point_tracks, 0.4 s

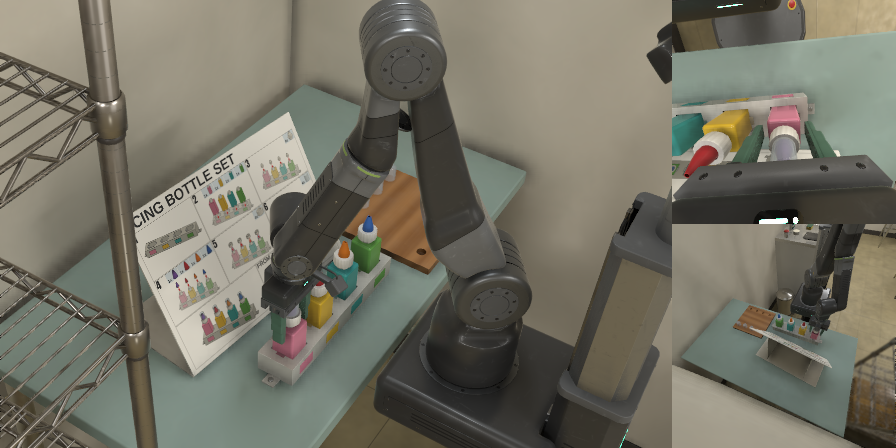R -76 167 1552, -6 75 65, -52 53 -66, 58. Base. Camera 1242, 6 -75 -65
0: (291.7, 271.0, 1.474)
1: (302.2, 308.8, 1.578)
2: (276.4, 336.8, 1.526)
base: (0.000, 0.000, 0.000)

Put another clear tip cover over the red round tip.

0: (291.0, 267.6, 1.469)
1: (301.7, 305.7, 1.574)
2: (275.9, 333.7, 1.522)
